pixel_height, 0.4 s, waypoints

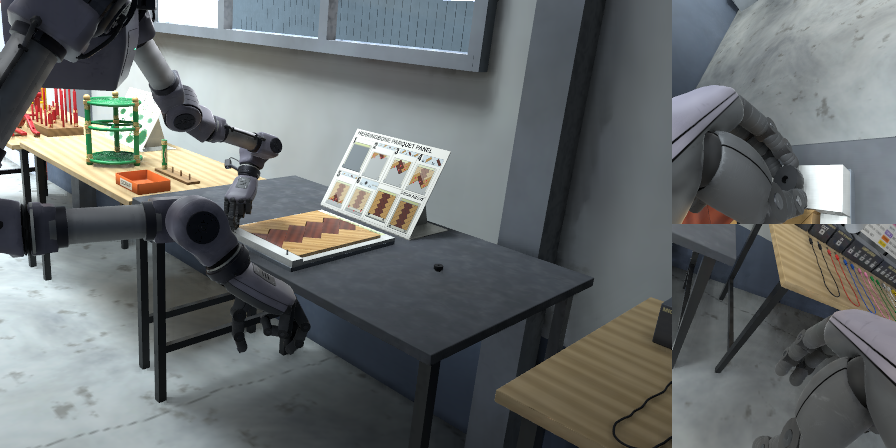R -72 468 847, 0 100 0, 97 0 22, 56, tips 15 11 124, 24 82 125, 5 82 125, -11 40 66, -27 38 59. L -251 564 1704, 0 100 0, 25 0 97, 18, tips 16 -30 124, 22 -62 126, 5 -63 125, -12 -42 56, -28 -39 51. Base. Camera 613, 2 30 95, 100 -7 0

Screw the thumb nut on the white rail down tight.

R266342145500500500499t500500500i500500500m500499500r500500500l500500500 L233222048501444500502t500501500i500499500m500499500r500500500l500500500 B500500500
